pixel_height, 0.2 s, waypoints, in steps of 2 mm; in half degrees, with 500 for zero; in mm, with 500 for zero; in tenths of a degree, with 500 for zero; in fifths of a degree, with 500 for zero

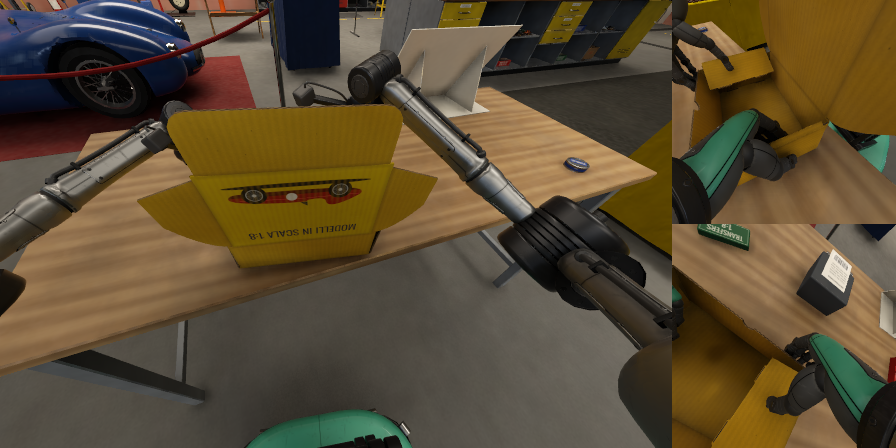R 25 339 413, 2 94 -34, -23 34 91, 65, tips 15 7 124, 21 87 125, 4 87 125, -13 87 122, -27 87 110. L -171 380 297, -5 86 -51, -100 -8 -5, 12, tips 19 -33 124, 21 -58 124, 4 -62 125, -12 -61 121, -28 -60 110. Base. Head -9 35. Camera 1192, 3 75 66, 100 -4 0

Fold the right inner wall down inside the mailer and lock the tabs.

R341182425500500500498t499501500i500499500m500500500r500500500l500502500 L242239400490498498488t499475490i499509496m500505498r500502499l500501499 B500500500
